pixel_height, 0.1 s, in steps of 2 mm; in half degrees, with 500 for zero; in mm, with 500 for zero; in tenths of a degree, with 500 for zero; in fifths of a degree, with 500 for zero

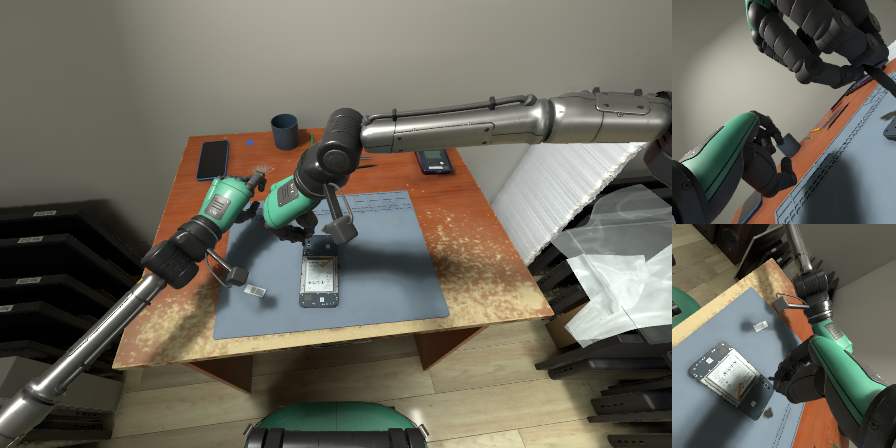R -64 412 288, 15 97 20, -98 17 -11, 0, tips 15 36 125, 21 47 122, 4 51 123, -9 33 67, -19 34 62. L -161 437 408, 24 63 74, -37 76 -53, 11, tips 17 -29 106, 18 -65 108, 7 -44 74, -10 -40 66, -21 -39 60. Base. Head 0 44. Camera 1259, 0 80 60, 100 0 0

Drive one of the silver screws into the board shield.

R299233423500515500500t499505499i500499499m500498500r500499501l501500500 L259194411500500500501t500501500i500500500m500500500r500500500l500500500 B500500500 E500500
